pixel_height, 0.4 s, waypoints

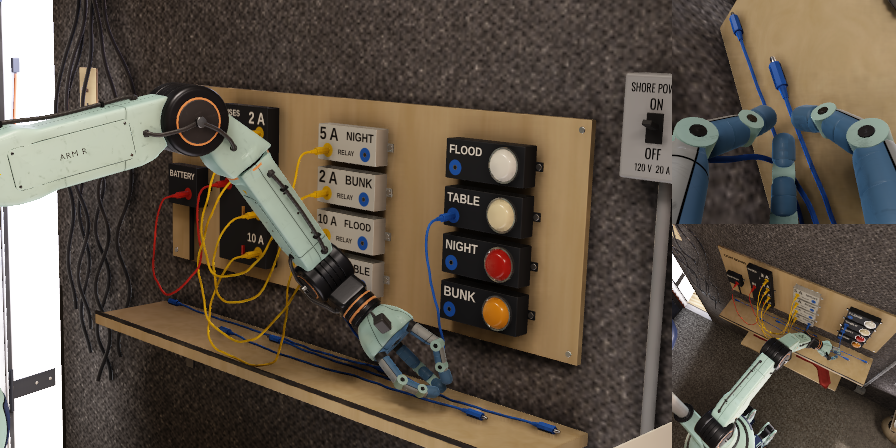R 169 541 1644, 71 61 -34, -55 79 26, 14, tips 0 -15 147, 13 7 147, -13 7 147. Base. Camera 583, 0 18 98, 100 -2 0

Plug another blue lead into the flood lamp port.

R455394028500499501501t500500500i501500500m500500500 B500500500
